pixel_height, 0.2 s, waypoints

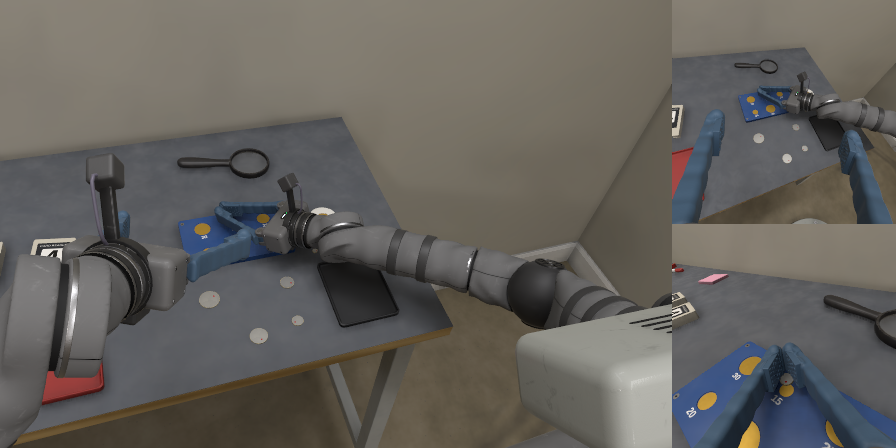R -132 824 775, -86 28 43, 44 0 90, 0. L -124 510 440, 15 56 81, 99 -5 -15, 124. Camera 854, 7 73 68, 100 -10 0

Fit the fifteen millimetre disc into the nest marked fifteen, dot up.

R226213030500500500500
